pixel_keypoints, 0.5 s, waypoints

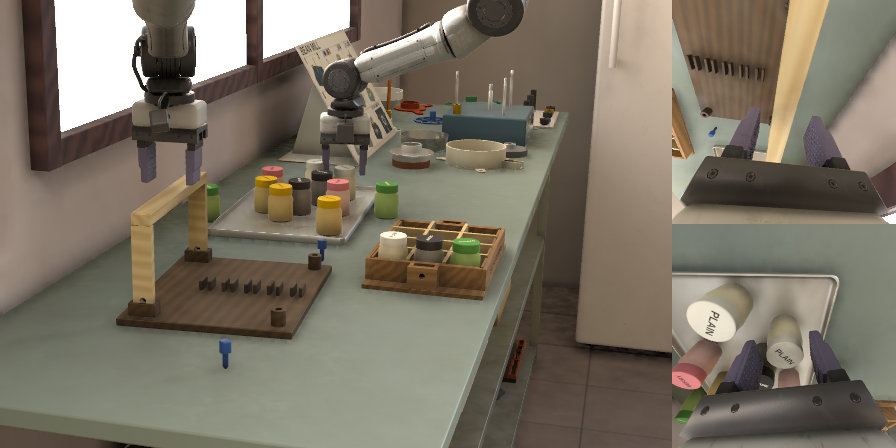R 16 -110 2173, -2 96 27, 100 2 0, 58. L -236 -72 1597, -2 96 27, -98 -7 17, 55. Base. Camera 539, 2 -96 -27

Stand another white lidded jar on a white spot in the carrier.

R508323500493414500521415500 L334298500 B500500500
